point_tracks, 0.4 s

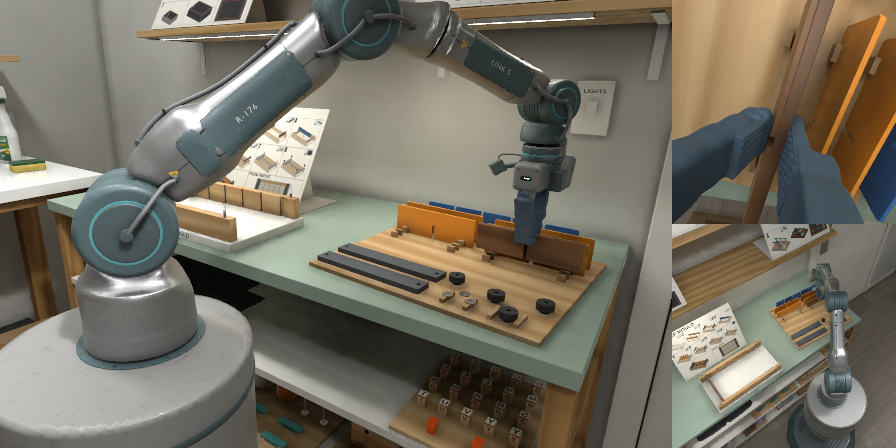R 358 29 883, -1 95 30, 65 -22 72, 11. Base. Camera 359, 1 -95 -30
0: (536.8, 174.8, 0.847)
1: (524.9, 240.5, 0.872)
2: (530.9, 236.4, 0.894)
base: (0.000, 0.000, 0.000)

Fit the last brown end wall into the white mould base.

0: (524.8, 144.3, 0.840)
1: (515.6, 211.0, 0.868)
2: (517.2, 208.3, 0.885)
